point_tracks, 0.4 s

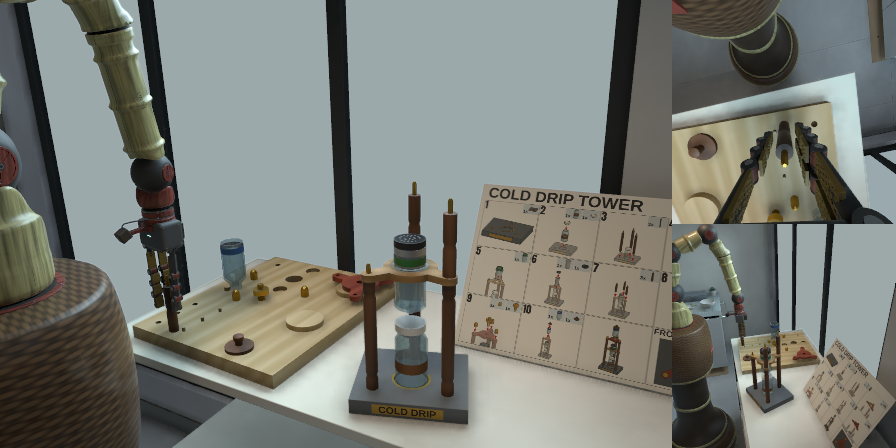R -357 161 1231, 4 95 30, -74 -17 65, 35. Base. Camera 1403, -4 -96 -29
0: (161.5, 245.1, 1.195)
1: (176.1, 301.1, 1.213)
2: (161.9, 294.6, 1.249)
base: (0.000, 0.000, 0.000)

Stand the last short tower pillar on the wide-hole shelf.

0: (161.6, 244.8, 1.195)
1: (172.7, 299.2, 1.222)
2: (165.4, 295.8, 1.240)
